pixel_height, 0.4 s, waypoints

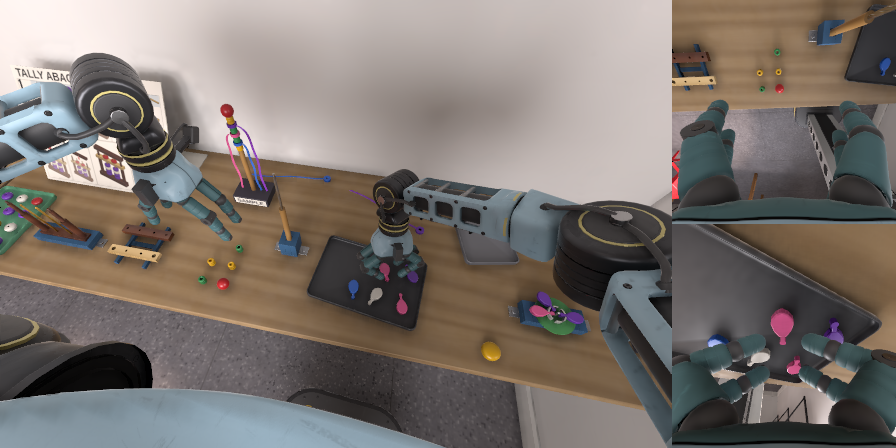R 121 616 290, 4 95 -31, 99 0 12, 31, tips 19 -24 109, 19 23 109, -19 23 109, -19 -23 109. L -240 400 292, 0 100 0, 97 0 -24, 112, tips 19 66 131, 19 -66 131, -19 -66 131, -19 66 131. Base. Camera 643, 0 82 57, 100 0 0

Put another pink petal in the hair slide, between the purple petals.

R385278002500499500500t500500500i500500500m500500500r500500500 L193217243 B500500500
